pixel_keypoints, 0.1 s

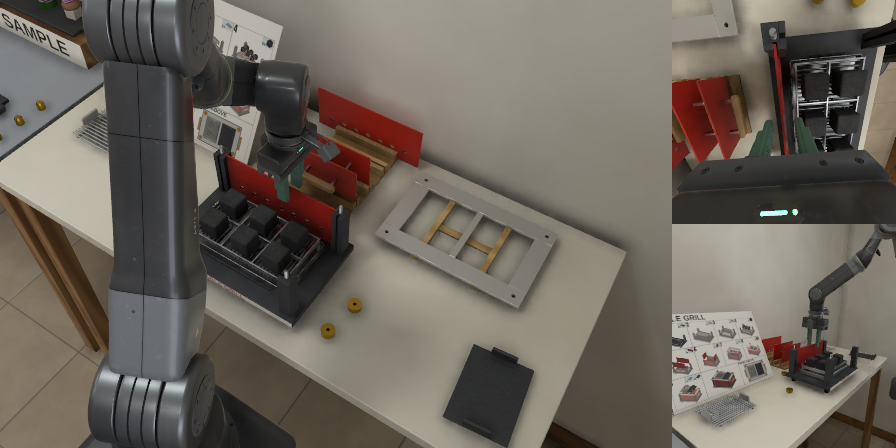R -82 -65 1143, -2 62 78, -54 65 -53, 30. Base. Camera 984, 2 -63 -78

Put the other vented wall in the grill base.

R455341480 B500500500
